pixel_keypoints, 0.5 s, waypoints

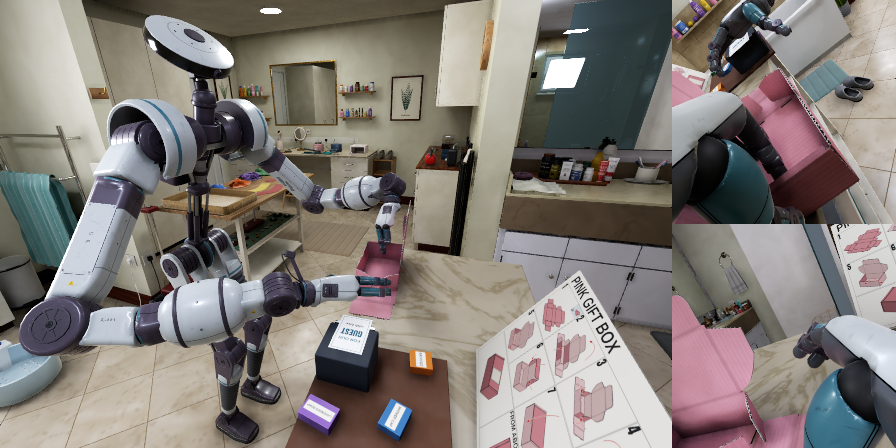R 65 175 874, 46 13 88, 89 -4 -46, 119, tips 21 -32 141, 30 148 142, 6 148 142. L 193 89 1168, 9 96 27, 32 -28 90, 14, tips 21 -33 153, 23 -82 155, 9 -53 89. Base. Camera 585, -3 -93 -38

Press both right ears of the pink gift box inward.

R503591500500586500544590500t500500500i500500500m500501500 L545483425551522448549532440t500500500i500499500m500499504 B500500500
